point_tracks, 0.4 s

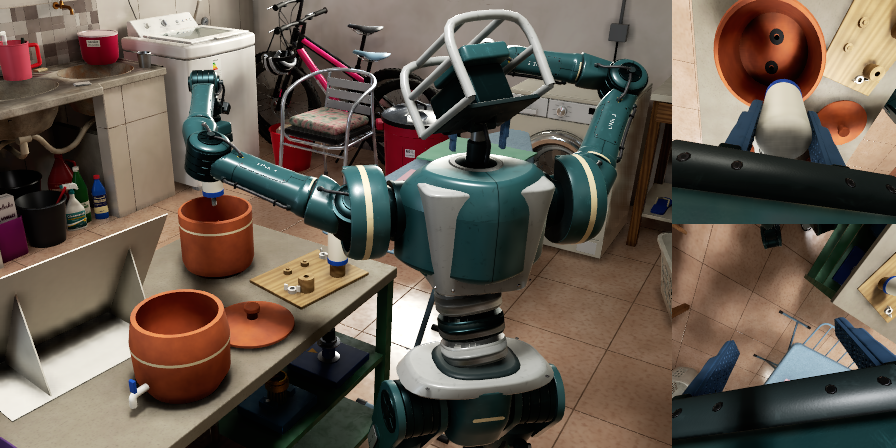R 330 -186 1631, 0 91 42, -99 6 -15, 110. L -301 -132 1693, 1 92 39, 83 21 -52, 49. Base. Camera 865, 0 -91 -41
0: (481.4, 92.5, 1.581)
1: (503.2, 142.1, 1.641)
2: (449.9, 144.7, 1.621)
10: (206.5, 120.0, 1.646)
11: (221.2, 171.0, 1.675)
12: (200.3, 166.1, 1.711)
base: (0.000, 0.000, 0.000)

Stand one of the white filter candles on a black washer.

0: (481.6, 92.5, 1.581)
1: (503.4, 142.0, 1.641)
2: (450.0, 144.6, 1.621)
10: (198.1, 120.6, 1.657)
11: (210.9, 170.9, 1.690)
12: (192.6, 166.4, 1.721)
